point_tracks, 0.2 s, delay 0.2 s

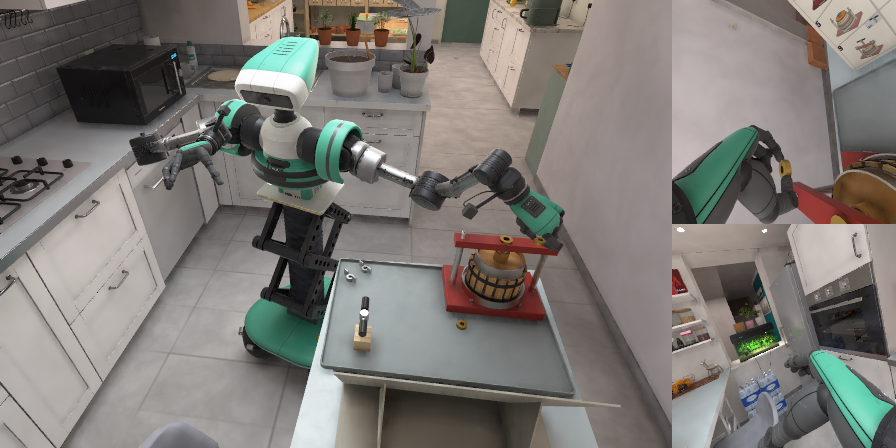R -349 -109 1012, 34 84 -42, -81 4 -58, 96, tips 15 -12 123, 21 106 124, 4 106 125, -13 107 122, -28 104 102. L 468 41 926, 47 51 72, -53 -49 70, 11, tips 18 -28 107, 18 -64 108, 6 -45 63, -10 -43 56, -22 -42 51. Base. Camera 826, 0 -81 -59
0: (186.2, 142.7, 1.062)
1: (217.9, 180.1, 1.046)
2: (170.7, 178.8, 0.978)
3: (0.015, -0.012, 0.123)
4: (0.021, 0.106, 0.124)
5: (0.004, 0.106, 0.125)
6: (-0.013, 0.107, 0.122)
7: (-0.028, 0.104, 0.102)
10: (534.0, 213.2, 0.840)
11: (534.4, 237.6, 0.937)
12: (546.4, 244.7, 0.915)
13: (0.018, -0.028, 0.107)
14: (0.018, -0.064, 0.108)
15: (0.006, -0.045, 0.063)
16: (-0.010, -0.043, 0.056)
17: (-0.022, -0.042, 0.051)
base: (0.000, 0.000, 0.000)

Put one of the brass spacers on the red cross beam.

0: (186.2, 142.8, 1.062)
1: (217.9, 180.1, 1.046)
2: (170.7, 178.8, 0.978)
10: (545.9, 200.2, 0.882)
11: (551.8, 227.6, 0.968)
12: (558.5, 232.2, 0.953)
13: (0.018, -0.032, 0.104)
14: (0.019, -0.057, 0.104)
16: (-0.011, -0.042, 0.056)
17: (-0.021, -0.042, 0.051)
